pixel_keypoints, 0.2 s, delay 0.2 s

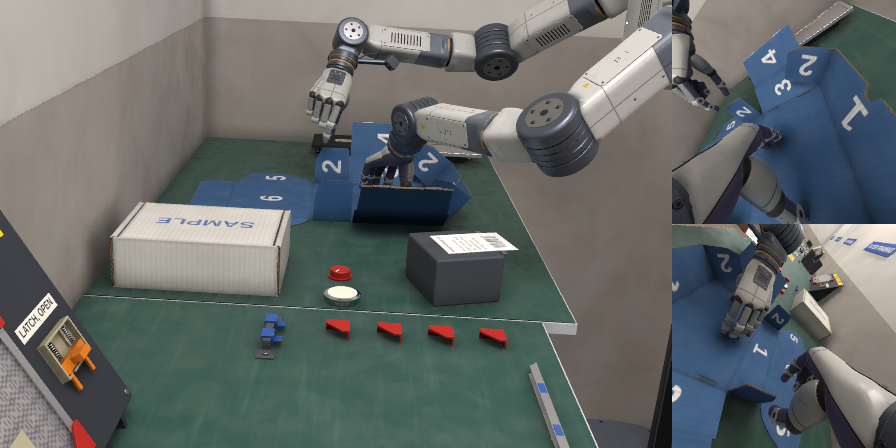R -16 -186 1781, -22 92 32, -17 29 -94, 23, tips 15 21 124, 15 73 126, 6 44 74, -10 40 66, -21 39 60. L 111 -41 1664, -6 94 34, 34 35 -88, 96, tips 16 8 122, 21 -106 124, 4 -107 125, -13 -107 122, -28 -104 102. Camera 520, 5 -94 -33

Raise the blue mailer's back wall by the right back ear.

R501309507490389504488394510t500507500i500491500m500500500r500500500l500500500 L559386502567488500544462500t500500500i500500500m501503502r500500500l500501500
